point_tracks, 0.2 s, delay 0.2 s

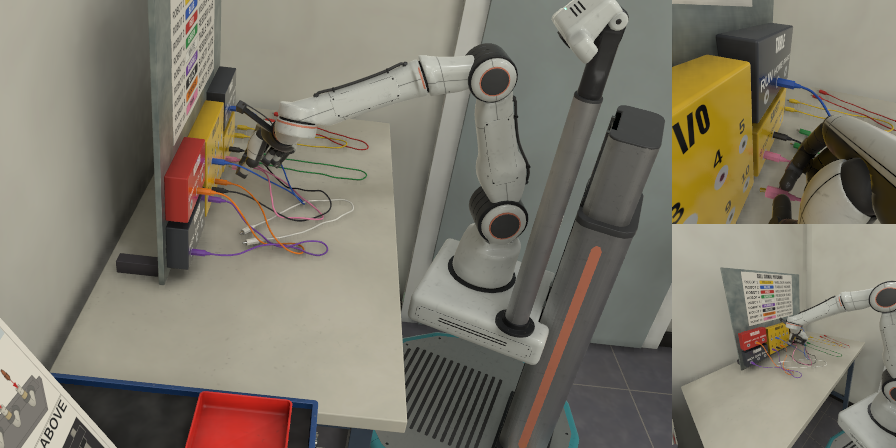R -233 -132 1718, -56 67 48, 8 -54 84, 0, tips 25 52 155, 26 80 157, 9 64 89, -15 62 79, -32 60 72. Base. Camera 918, 11 -83 -55
0: (265.2, 133.4, 1.660)
1: (239.2, 171.1, 1.710)
2: (240.8, 167.2, 1.727)
3: (0.025, 0.052, 0.155)
4: (0.026, 0.080, 0.157)
5: (0.009, 0.064, 0.089)
6: (-0.015, 0.062, 0.079)
7: (-0.032, 0.060, 0.072)
base: (0.000, 0.000, 0.000)

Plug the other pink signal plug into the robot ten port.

0: (258.2, 132.9, 1.658)
1: (232.1, 170.3, 1.708)
2: (233.8, 166.4, 1.725)
3: (0.026, 0.059, 0.152)
4: (0.027, 0.073, 0.154)
6: (-0.014, 0.061, 0.079)
7: (-0.031, 0.060, 0.072)
